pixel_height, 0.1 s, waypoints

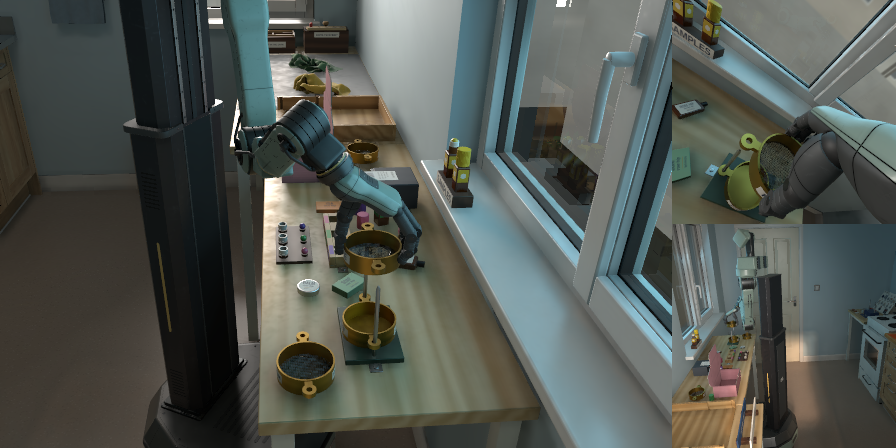R 76 567 951, 0 100 0, 100 0 -1, 96, tips 19 -2 149, 27 113 150, 5 113 150, -16 106 146. Base. Camera 770, 1 48 88, 100 -2 0

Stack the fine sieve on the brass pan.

R371255183500500500485t500517502i500489501m500494500r500500500 B500500499
